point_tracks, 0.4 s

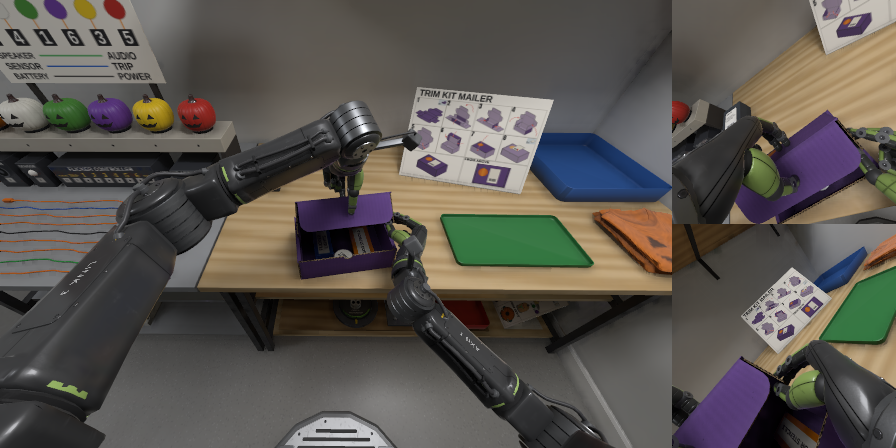R 133 -9 627, -46 -49 74, 88 -35 32, 0, tips 17 41 123, 25 56 127, 7 55 126, -10 43 56, -22 42 51. L 29 -52 584, 1 78 62, 14 62 -77, 45, tips 15 -17 124, 24 -76 125, 6 -77 125, -10 -40 66, -22 -39 60. Base. Head 0 46. Camera 574, 0 -69 -72
0: (424.8, 247.0, 0.539)
1: (386.1, 220.9, 0.624)
2: (392.7, 218.1, 0.630)
3: (0.017, 0.041, 0.123)
4: (0.025, 0.056, 0.127)
5: (0.007, 0.055, 0.126)
6: (-0.010, 0.043, 0.056)
7: (-0.022, 0.042, 0.051)
10: (349.3, 150.0, 0.509)
11: (350.5, 208.5, 0.559)
12: (345.5, 193.0, 0.609)
13: (0.015, -0.017, 0.124)
14: (0.024, -0.076, 0.125)
15: (0.006, -0.077, 0.125)
16: (-0.010, -0.040, 0.066)
17: (-0.022, -0.039, 0.060)
base: (0.000, 0.000, 0.000)
head: (0.006, 0.804)

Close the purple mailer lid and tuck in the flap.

0: (424.8, 247.0, 0.539)
1: (386.1, 220.9, 0.624)
2: (392.7, 218.1, 0.631)
3: (0.017, 0.056, 0.117)
4: (0.023, 0.048, 0.124)
5: (0.006, 0.049, 0.123)
6: (-0.011, 0.042, 0.056)
7: (-0.022, 0.042, 0.050)
10: (349.2, 150.9, 0.511)
11: (350.6, 209.1, 0.561)
12: (345.5, 193.5, 0.611)
14: (0.024, -0.077, 0.125)
16: (-0.010, -0.040, 0.065)
17: (-0.021, -0.039, 0.059)
head: (0.005, 0.804)
